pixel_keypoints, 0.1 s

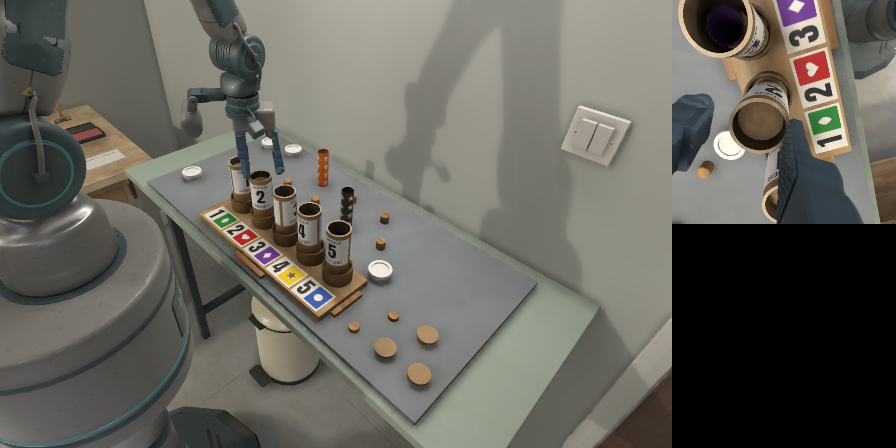R -186 -115 909, -4 78 63, -98 9 -17, 54. Base. Camera 667, 3 -77 -63

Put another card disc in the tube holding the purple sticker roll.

R410330467433408470398412470 B500500500
